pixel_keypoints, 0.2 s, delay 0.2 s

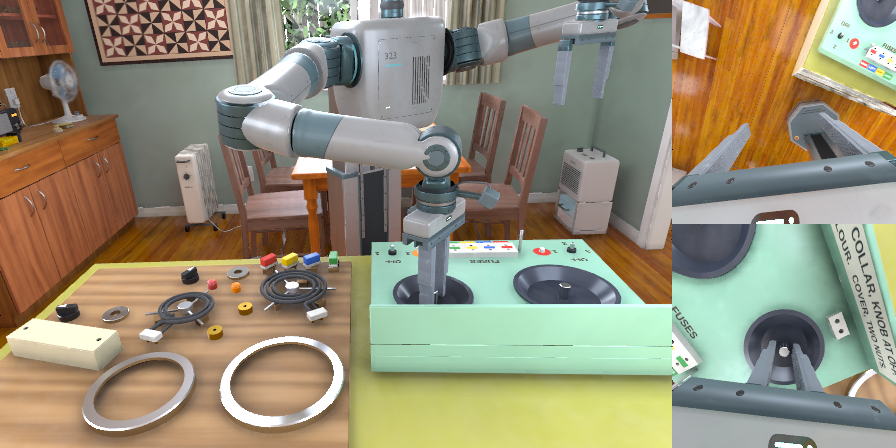R 172 124 791, 5 92 40, -64 34 -69, 31. L 582 -306 1062, 5 91 40, -89 23 -40, 128. Base. Camera 507, -5 -91 -40

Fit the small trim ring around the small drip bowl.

R595496488 L749228500 B500500500
